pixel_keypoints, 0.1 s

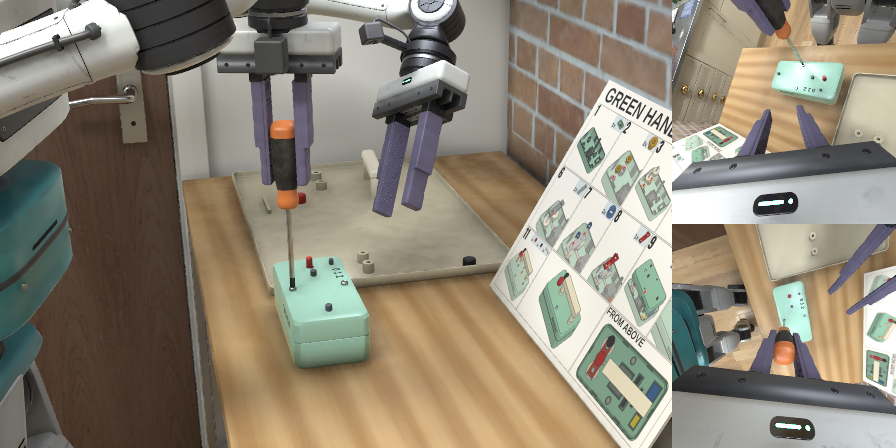R -56 -58 1181, 4 93 36, 98 4 -19, 29. L 74 -27 1259, -21 93 -30, -56 13 82, 46. Base. Camera 574, -3 -93 -36

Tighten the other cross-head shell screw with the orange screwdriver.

R444272502443426502458430501 L579332500 B500500500
